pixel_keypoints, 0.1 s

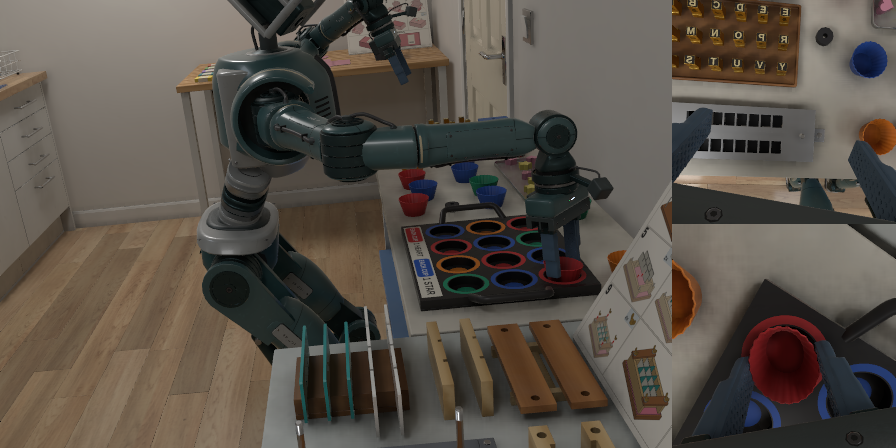R 356 61 1170, 17 94 28, -70 32 -64, 50. L 174 -379 1900, 46 85 26, -15 36 -92, 110. Base. Camera 1403, -10 -93 -35

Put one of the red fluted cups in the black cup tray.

R718447500734546499714567501 L546212500 B500500500
